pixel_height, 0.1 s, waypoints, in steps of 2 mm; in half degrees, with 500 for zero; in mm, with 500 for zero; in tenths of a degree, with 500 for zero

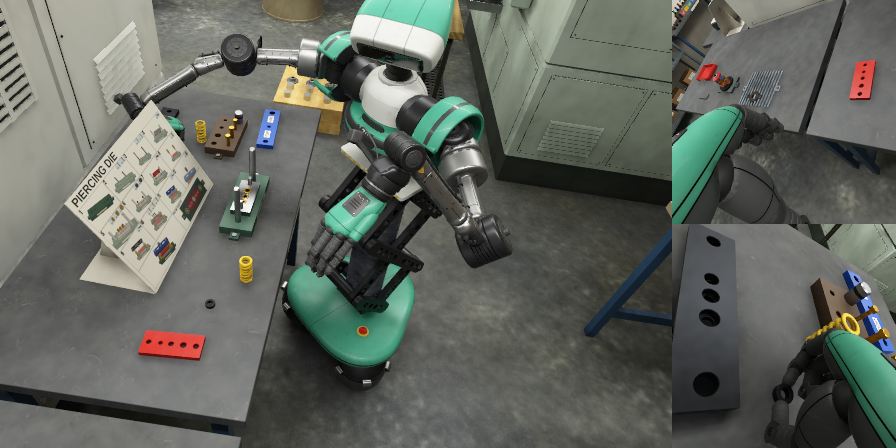R -431 973 1273, 1 100 0, 60 0 80, 7, tips 18 30 107, 18 61 109, 6 44 71, -10 40 63, -22 40 57. L 74 660 596, 0 100 0, 78 0 63, 96, tips 15 12 123, 21 -106 124, 4 -106 125, -13 -107 122, -28 -104 102. Base. Camera 1849, 8 70 71, 99 -11 0

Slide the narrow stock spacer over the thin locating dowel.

R169138451500500500498t500501499i500498499m500500500r500500500l500499501 L337248594500500500500 B500500500
